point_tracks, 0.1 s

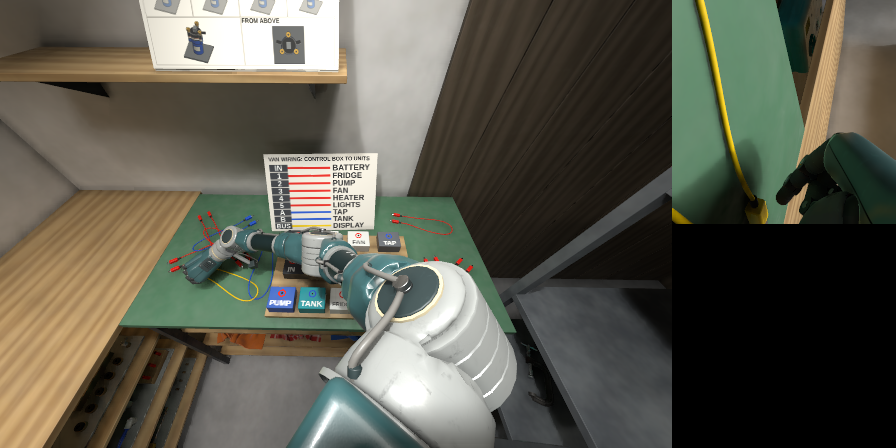R -475 165 767, -70 18 69, -41 69 -59, 12, tips 15 27 125, 15 66 125, 6 43 74, -10 40 67, -21 39 60. Base. Head -54 49. Camera 1521, 0 -65 -76
0: (207.1, 269.8, 0.684)
1: (200.1, 267.2, 0.777)
2: (192.8, 275.0, 0.758)
3: (0.015, 0.027, 0.125)
4: (0.015, 0.066, 0.125)
5: (0.006, 0.043, 0.074)
6: (-0.010, 0.040, 0.067)
7: (-0.021, 0.039, 0.060)
base: (0.000, 0.000, 0.000)
head: (-0.935, 0.856)

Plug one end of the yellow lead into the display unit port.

0: (209.5, 271.5, 0.697)
1: (201.9, 268.8, 0.789)
2: (194.8, 276.5, 0.769)
